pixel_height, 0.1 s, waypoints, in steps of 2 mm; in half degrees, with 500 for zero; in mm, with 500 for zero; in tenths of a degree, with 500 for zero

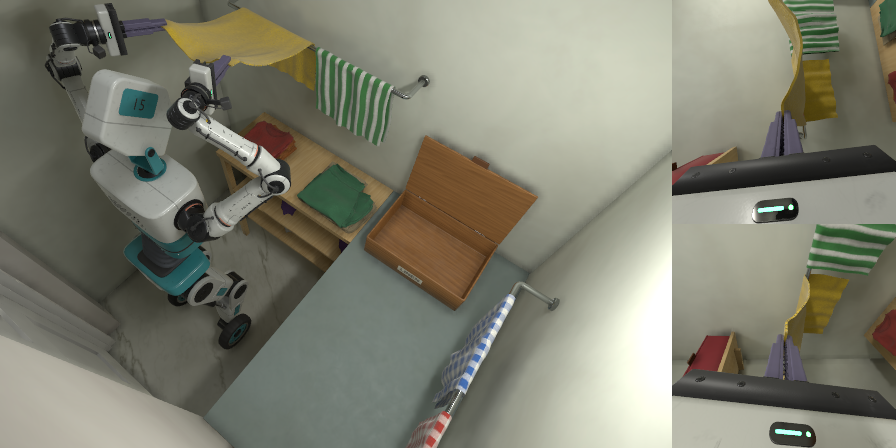R -277 752 973, 23 15 96, -10 99 -13, 3. L -488 751 1130, 86 15 50, -10 99 -13, 3. Base. Camera 2303, 4 86 51, 100 -5 0

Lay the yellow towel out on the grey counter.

R217065776497500502502 L154028776497500502497 B500500500
